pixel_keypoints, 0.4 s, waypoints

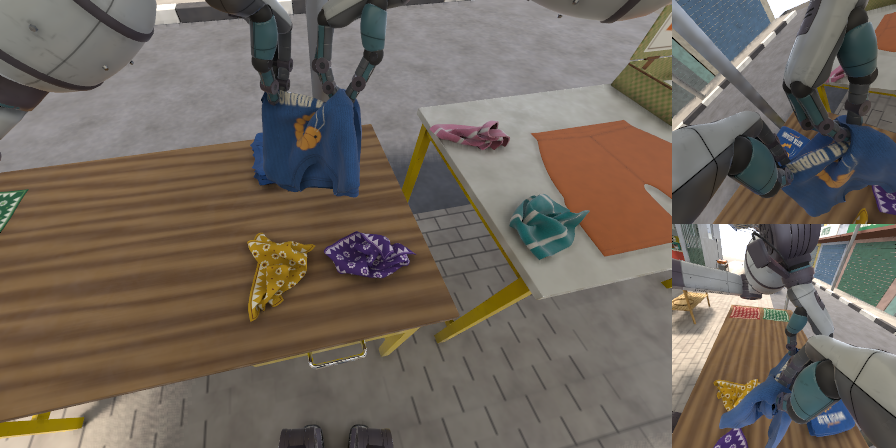R 15 -219 438, -8 80 59, -97 -20 15, 2, tips 22 50 151, 31 73 154, 6 73 154. L -110 -236 470, -5 69 73, -26 69 -67, 0, tips 23 -50 152, 28 -71 155, 6 -69 154. Base. Head 0 56. Camera 1407, 0 -56 -83

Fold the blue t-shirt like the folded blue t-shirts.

R509160515505300510495297510t502518492i499484494m500492497 L423168519430299517436293516t501479491i500519492m500508496 B500500500
